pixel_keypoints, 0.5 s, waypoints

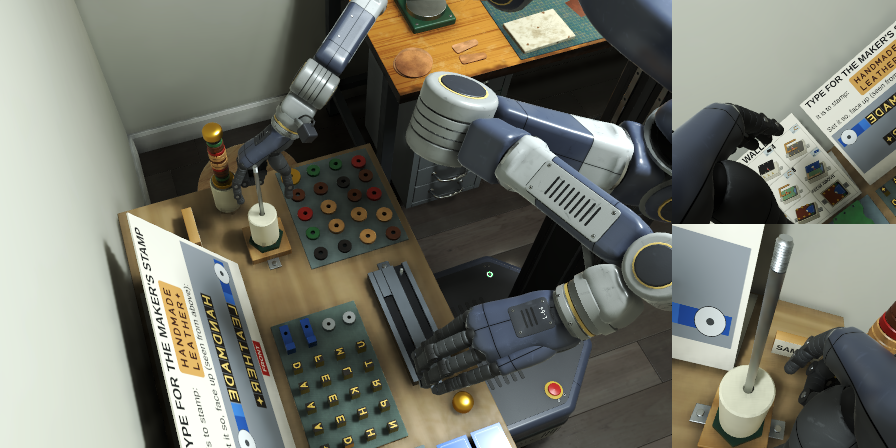R -136 -54 1316, 5 80 60, -99 13 -9, 51, tips 15 1 124, 15 91 124, 6 43 74, -10 40 66, -21 39 60. L 152 150 805, -25 55 79, 95 -1 31, 96, tips 15 12 123, 21 -106 124, 4 -106 125, -13 -107 122, -28 -104 102. Base. Camera 2022, 0 -53 -85

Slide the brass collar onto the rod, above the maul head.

R426353527451422533427437528t500513486i501487485m500500500r500500500l500500500 L677620500 B500500500
